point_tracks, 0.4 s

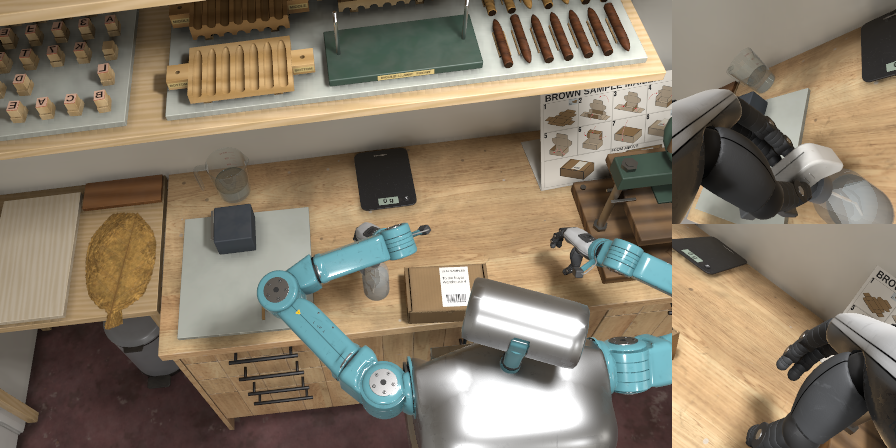R 565 83 1658, -14 50 85, -19 -86 47, 60, tips 15 9 124, 21 84 126, 4 84 126. L 91 68 1649, 8 52 85, 68 59 -43, 18, tips 15 -27 124, 21 -60 125, 4 -60 125. Base. Camera 1676, -8 -53 -84
0: (582.2, 232.8, 1.556)
1: (566.0, 270.4, 1.639)
2: (554.8, 242.2, 1.677)
3: (0.015, 0.009, 0.124)
4: (0.021, 0.084, 0.126)
5: (0.004, 0.084, 0.126)
10: (369.9, 225.3, 1.547)
11: (377.0, 255.0, 1.641)
12: (366.2, 245.6, 1.657)
13: (0.015, -0.027, 0.124)
14: (0.021, -0.060, 0.125)
15: (0.004, -0.060, 0.125)
base: (0.000, 0.000, 0.000)

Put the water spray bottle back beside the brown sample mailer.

0: (582.2, 232.8, 1.556)
1: (566.0, 270.4, 1.639)
2: (554.9, 242.3, 1.677)
4: (0.021, 0.085, 0.126)
5: (0.004, 0.083, 0.126)
10: (372.2, 233.3, 1.556)
11: (377.3, 260.8, 1.652)
12: (370.5, 255.2, 1.662)
13: (0.017, -0.052, 0.115)
14: (0.020, -0.044, 0.119)
15: (0.004, -0.051, 0.121)
